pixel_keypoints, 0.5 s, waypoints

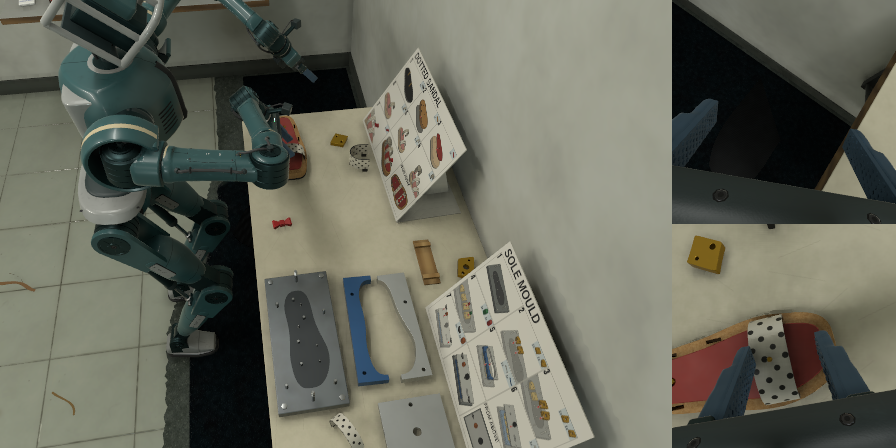R -136 -227 1613, 50 46 73, 14 79 -60, 53. L -105 -505 1802, 46 24 85, 54 69 -48, 110. Base. Camera 1251, 2 -60 -80

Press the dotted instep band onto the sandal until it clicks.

R437407418465436415461463416 L447238500 B500500500
